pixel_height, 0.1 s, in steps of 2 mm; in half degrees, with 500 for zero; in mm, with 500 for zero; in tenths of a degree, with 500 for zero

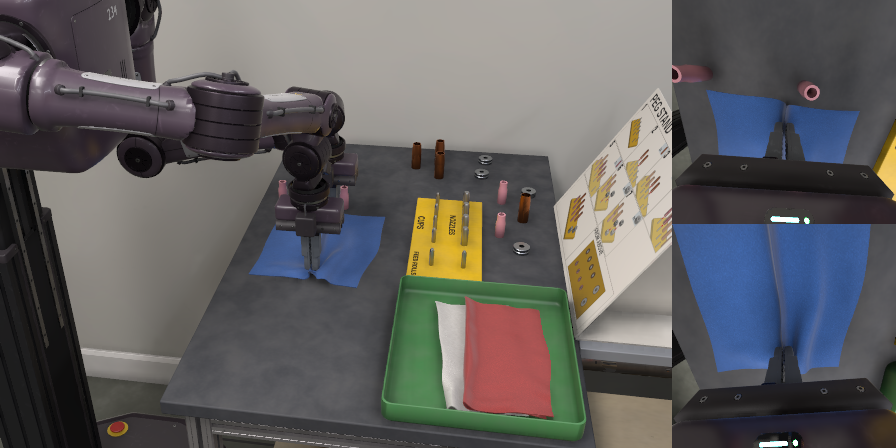R -47 753 1144, 2 100 -1, 99 -2 -17, 2. L -19 753 1317, 1 100 0, 99 -1 -16, 4. Base. Camera 1604, 0 51 86, 100 1 0

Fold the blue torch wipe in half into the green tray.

R310257431500500499498 L327208431500500498496 B500500500
